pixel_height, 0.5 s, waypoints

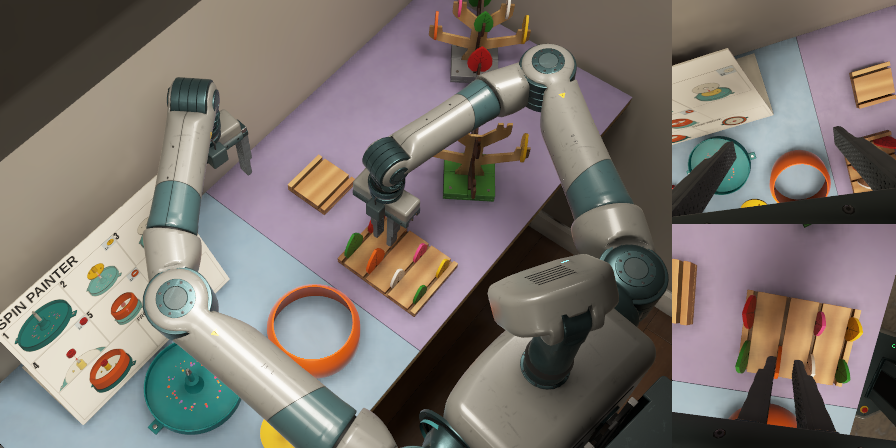R 62 1509 880, 1 100 0, 78 -1 -62, 22. L -260 1329 881, 0 100 0, 75 0 67, 128. Camera 1636, -2 86 51, 100 3 0

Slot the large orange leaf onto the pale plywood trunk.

R375243110500502501500 L216187306
